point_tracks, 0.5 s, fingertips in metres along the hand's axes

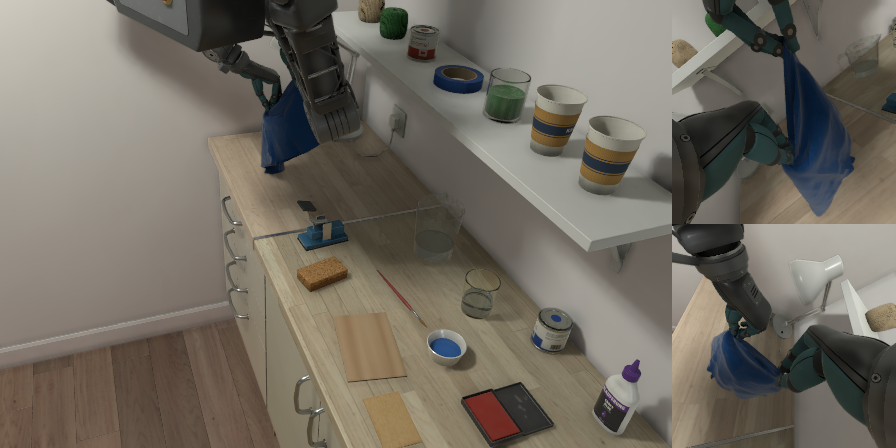R -102 -377 1586, 20 88 42, 9 -45 89, 0, tips 15 39 125, 21 52 126, 3 49 126, -12 47 122. L -185 -335 1706, 12 80 59, -97 21 -9, 0, tips 15 -38 126, 22 -51 126, 4 -49 127, -12 -47 122. Base. Camera 958, 6 -82 -57
0: (285.8, 33.9, 1.535)
1: (296.0, 81.0, 1.577)
2: (297.1, 79.2, 1.595)
3 thumb: (0.015, 0.039, 0.125)
4 index: (0.021, 0.052, 0.126)
5 middle: (0.003, 0.049, 0.126)
6 ring: (-0.012, 0.047, 0.122)
10: (261.8, 64.9, 1.636)
11: (266.5, 106.0, 1.705)
12: (273.4, 104.6, 1.707)
13 thumb: (0.015, -0.038, 0.126)
14 index: (0.022, -0.051, 0.126)
15 middle: (0.004, -0.049, 0.127)
16 ring: (-0.012, -0.047, 0.122)
base: (0.000, 0.000, 0.000)

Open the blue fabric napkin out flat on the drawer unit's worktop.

0: (286.4, 33.3, 1.534)
1: (296.4, 80.4, 1.576)
2: (297.5, 78.6, 1.594)
3 thumb: (0.016, 0.054, 0.120)
4 index: (0.021, 0.042, 0.123)
5 middle: (0.004, 0.044, 0.124)
10: (261.4, 65.8, 1.638)
11: (265.8, 106.7, 1.708)
12: (272.8, 105.3, 1.710)
13 thumb: (0.016, -0.057, 0.120)
14 index: (0.020, -0.043, 0.123)
15 middle: (0.005, -0.044, 0.124)
